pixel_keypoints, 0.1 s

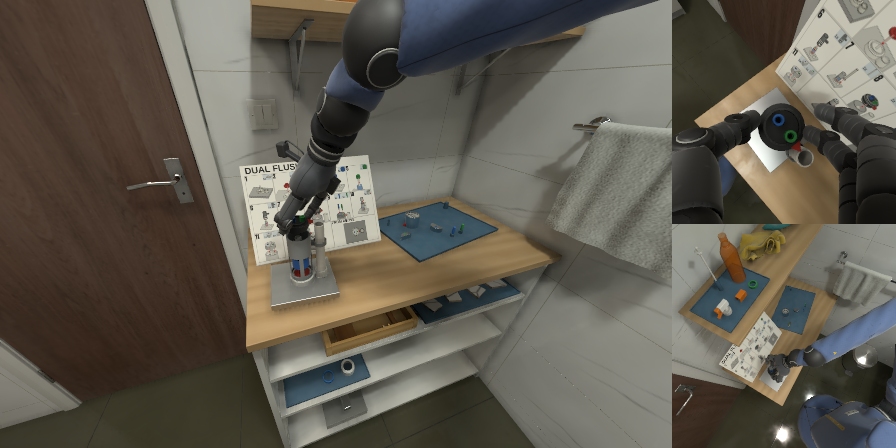R -93 -15 517, -39 59 71, 44 -55 71, 56, tips 0 -39 178, 15 45 178, -15 34 179. Base. Head 16 31. Camera 460, 0 -86 -51

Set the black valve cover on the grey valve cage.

R476434506452502516467480495t500509498i500500500m500482495 B500500500
